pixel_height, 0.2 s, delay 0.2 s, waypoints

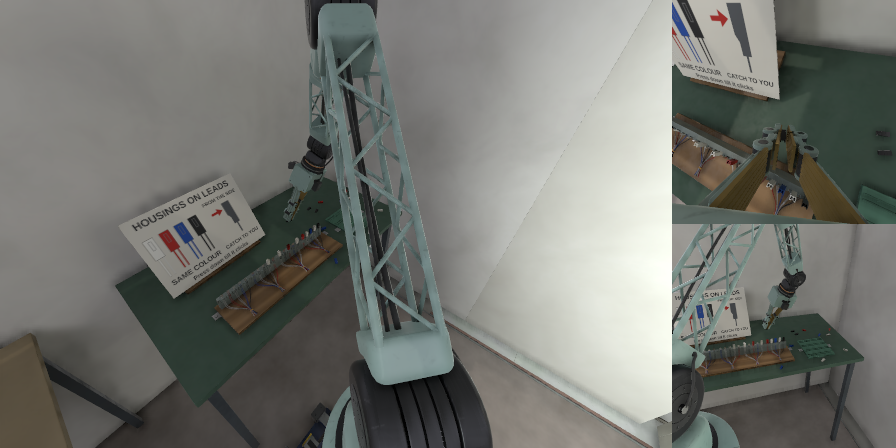R -194 692 881, -44 90 -5, 42 26 87, 10. Camera 820, 0 65 76, 100 0 0

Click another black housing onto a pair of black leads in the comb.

R284223138475505461490
